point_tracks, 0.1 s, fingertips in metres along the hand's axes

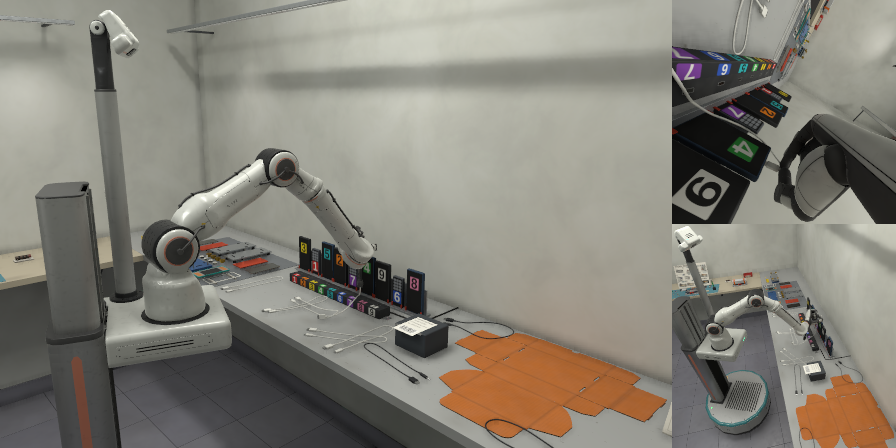R 121 81 2018, 62 -4 79, -78 -16 60, 0, tips 23 58 155, 27 75 158, 9 64 89, -14 61 80, -31 59 73. Base. Camera 1538, -1 -97 -24
0: (348.3, 247.3, 1.923)
1: (369.7, 245.2, 2.012)
2: (365.3, 244.3, 2.024)
3 thumb: (0.023, 0.058, 0.155)
4 index: (0.027, 0.075, 0.158)
5 middle: (0.009, 0.064, 0.089)
6 ring: (-0.014, 0.061, 0.080)
7 little: (-0.031, 0.059, 0.073)
base: (0.000, 0.000, 0.000)

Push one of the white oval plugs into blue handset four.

0: (348.3, 248.0, 1.923)
1: (369.8, 246.1, 2.011)
2: (365.4, 245.1, 2.023)
3 thumb: (0.026, 0.067, 0.150)
4 index: (0.028, 0.065, 0.152)
5 middle: (0.009, 0.064, 0.090)
7 little: (-0.031, 0.060, 0.073)
